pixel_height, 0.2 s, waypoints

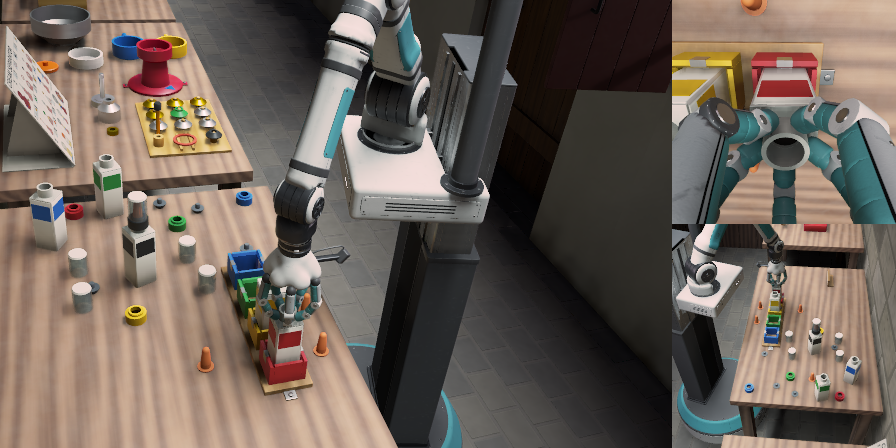R 13 928 1047, 0 100 0, -56 0 -83, 27, tips 0 -20 146, 21 -6 146, 13 18 146, -13 18 146, -19 -6 146. Base. Camera 1093, 6 56 82, 99 -11 0

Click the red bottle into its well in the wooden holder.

R287317149500501500485t500524486i471509479m479474478r518474479l530510479 B500500500
